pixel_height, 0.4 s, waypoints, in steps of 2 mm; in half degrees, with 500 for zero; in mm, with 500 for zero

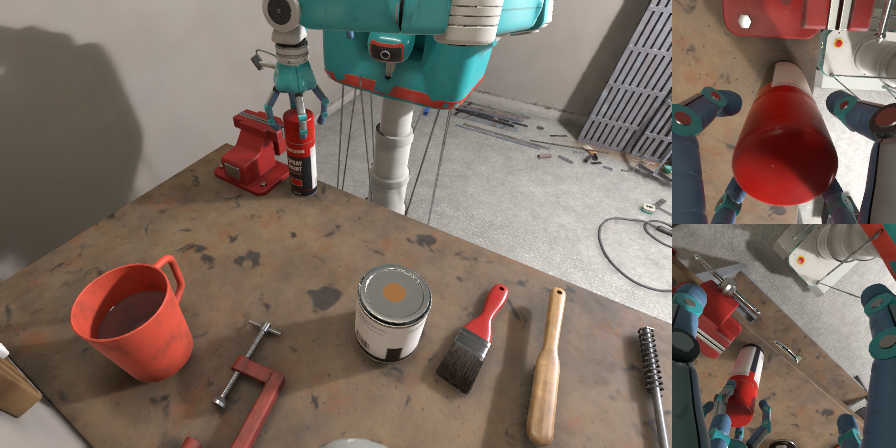R -32 239 860, 0 100 0, 84 0 -54, 126, tips 0 -73 123, 72 0 123, 0 72 123, -72 0 123. L -79 368 676, 0 100 0, -26 0 97, 80, tips 0 47 124, 46 0 123, 0 -47 123, -47 0 123. Camera 1448, 0 70 71, 100 0 0

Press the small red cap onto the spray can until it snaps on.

R321026605 L297111552500500500501t500500500i500500500m500499500r500500500
